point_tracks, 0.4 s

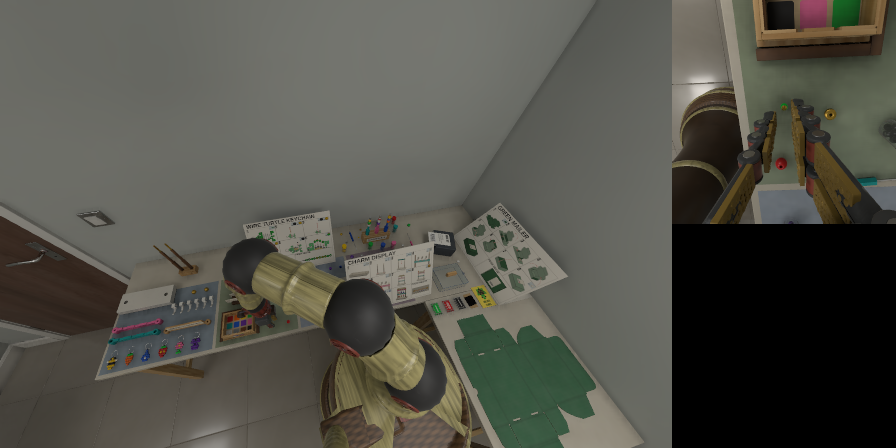R -291 442 1012, 0 61 79, -22 -77 60, 16. Base. Camera 1109, 1 -61 -79
0: (263.9, 313.0, 0.917)
1: (270.8, 325.1, 1.001)
2: (270.4, 316.7, 1.023)
base: (0.000, 0.000, 0.000)

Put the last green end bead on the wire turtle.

0: (264.7, 314.0, 0.929)
1: (271.4, 325.8, 1.013)
2: (271.0, 317.6, 1.035)
